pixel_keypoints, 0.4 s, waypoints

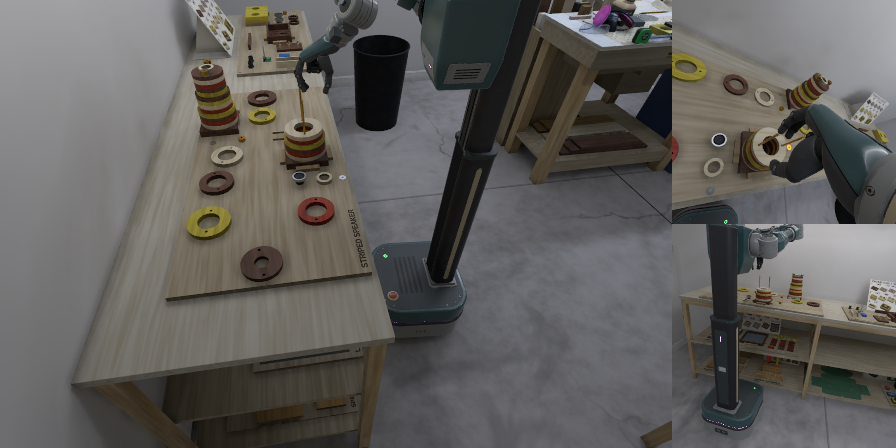R -56 -366 991, 0 70 72, -95 -23 22, 43, tips 15 18 124, 24 76 125, 7 76 125, -10 40 66, -22 39 60. Base. Camera 1584, -1 -70 -71

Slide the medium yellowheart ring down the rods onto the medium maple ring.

R477225498490299498466293499t500499500m500500500r500500499l500500500 B492599503
